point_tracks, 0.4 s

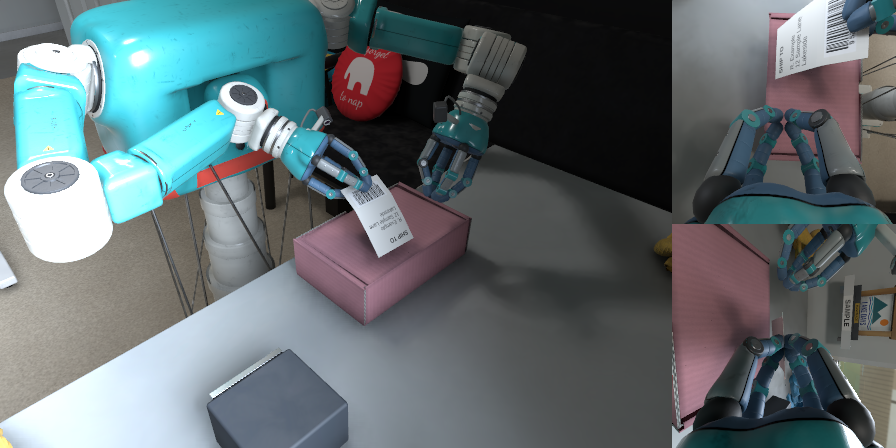R 38 -58 774, 86 51 2, -6 15 -99, 0, tips 0 -7 123, 6 0 124, 0 7 123, -7 0 123. L 156 -50 803, -39 91 16, -92 -37 -14, 8, tips 0 10 123, 11 0 123, 0 -11 123, -10 0 123. Camera 575, -2 -81 -59
0: (291.4, 143.6, 0.772)
1: (360.5, 183.7, 0.784)
2: (360.3, 184.7, 0.764)
3: (0.000, -0.007, 0.123)
4: (0.006, 0.000, 0.124)
5: (0.000, 0.007, 0.123)
6: (-0.007, 0.000, 0.123)
10: (468.0, 118.7, 0.784)
11: (426.8, 187.5, 0.801)
12: (442.6, 194.3, 0.805)
13: (0.000, 0.010, 0.123)
14: (0.011, 0.000, 0.123)
15: (0.000, -0.011, 0.123)
16: (-0.010, 0.000, 0.123)

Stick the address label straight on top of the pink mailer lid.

0: (304.2, 135.0, 0.792)
1: (371.3, 174.3, 0.805)
2: (371.4, 175.0, 0.785)
3: (0.000, 0.002, 0.118)
4: (-0.009, 0.000, 0.116)
5: (0.000, -0.004, 0.117)
6: (0.006, 0.000, 0.115)
10: (467.8, 118.9, 0.784)
11: (426.6, 187.6, 0.801)
12: (442.4, 194.4, 0.805)
13: (0.000, 0.011, 0.123)
16: (-0.011, 0.000, 0.123)
